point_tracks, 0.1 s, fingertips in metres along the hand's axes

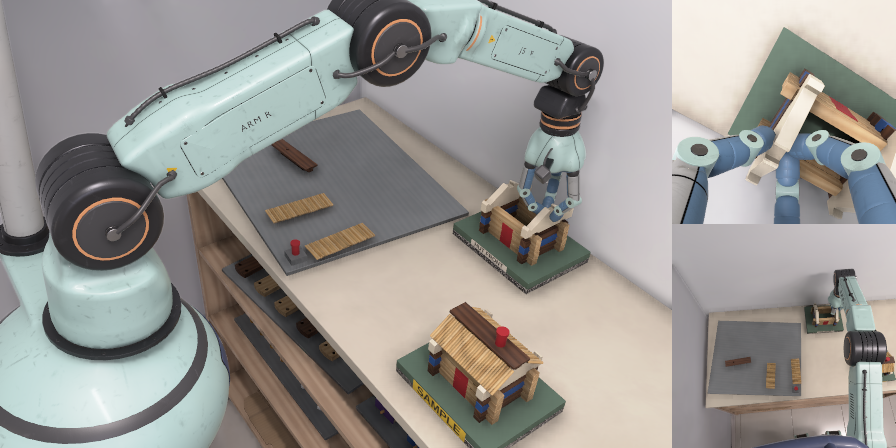R 352 -25 1171, 5 83 56, -55 -45 71, 8, tips 0 -16 147, 7 7 144, -7 7 144. Base. Camera 828, 0 -78 -63
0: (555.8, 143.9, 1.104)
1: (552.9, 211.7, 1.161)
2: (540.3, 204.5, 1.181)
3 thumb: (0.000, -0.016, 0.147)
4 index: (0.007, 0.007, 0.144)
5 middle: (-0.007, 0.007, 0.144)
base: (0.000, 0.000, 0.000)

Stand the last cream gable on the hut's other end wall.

0: (554.8, 145.9, 1.107)
1: (550.8, 212.5, 1.167)
2: (541.7, 207.3, 1.181)
3 thumb: (0.000, -0.004, 0.141)
4 index: (0.000, 0.000, 0.139)
5 middle: (0.000, 0.000, 0.139)
